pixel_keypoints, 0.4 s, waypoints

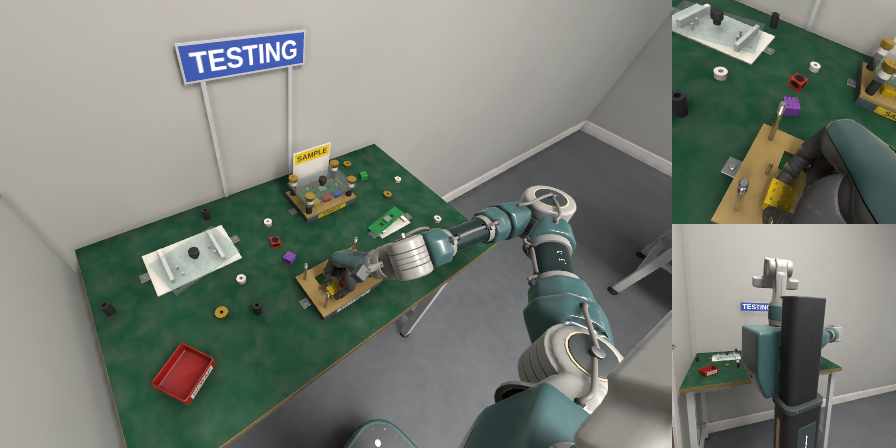R -7 150 710, -35 78 52, -60 -62 51, 10, tips 15 29 124, 15 63 125, 6 45 63, -10 42 56, -22 41 51. Base. Camera 1460, 12 -66 -75

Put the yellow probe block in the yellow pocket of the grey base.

R516540511499600515493590508t502515496i502486496m500500500r500500500l501500500 B500500500
